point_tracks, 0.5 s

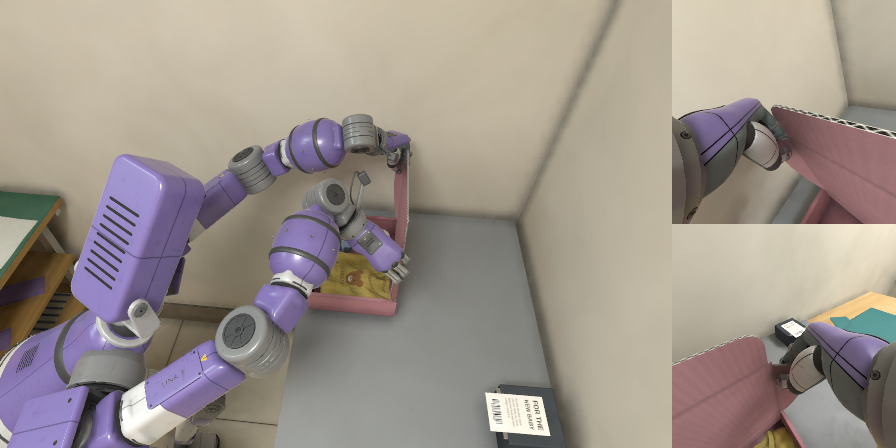R 137 74 961, 47 33 82, 54 63 -56, 1, tips 13 38 123, 20 49 124, 4 58 125, -13 68 121. L 163 -140 1154, 21 61 76, -59 70 -40, 2, tips 15 -41 122, 21 -52 123, 5 -65 126, -12 -56 120. Base. Camera 1002, 1 -67 -74
0: (377.9, 241.2, 0.863)
1: (397.0, 255.0, 0.967)
2: (403.1, 261.7, 0.955)
3: (0.013, 0.038, 0.123)
4: (0.020, 0.049, 0.124)
5: (0.004, 0.058, 0.125)
6: (-0.013, 0.068, 0.121)
10: (394.0, 131.3, 1.063)
11: (396.9, 170.4, 1.150)
12: (401.6, 164.7, 1.159)
13: (0.015, -0.041, 0.122)
14: (0.021, -0.052, 0.123)
15: (0.005, -0.065, 0.126)
16: (-0.012, -0.056, 0.120)
base: (0.000, 0.000, 0.000)

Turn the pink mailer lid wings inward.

0: (378.6, 246.5, 0.857)
1: (395.8, 257.1, 0.965)
2: (404.0, 263.7, 0.952)
3: (0.013, 0.035, 0.123)
4: (0.020, 0.051, 0.124)
5: (0.004, 0.060, 0.125)
6: (-0.013, 0.071, 0.122)
10: (392.5, 130.3, 1.066)
11: (396.3, 169.5, 1.152)
12: (402.6, 163.7, 1.160)
13: (0.014, -0.040, 0.122)
14: (0.021, -0.054, 0.123)
15: (0.005, -0.067, 0.126)
16: (-0.012, -0.057, 0.120)
